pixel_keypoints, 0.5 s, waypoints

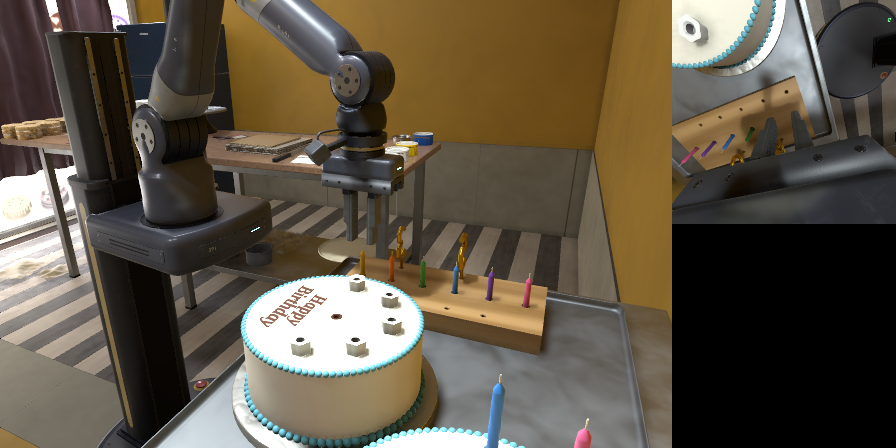R 39 15 699, 2 94 34, -86 -16 48, 23. Base. Camera 378, -2 -94 -35

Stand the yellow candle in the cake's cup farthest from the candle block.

R526403558538517557514512551 B500500500
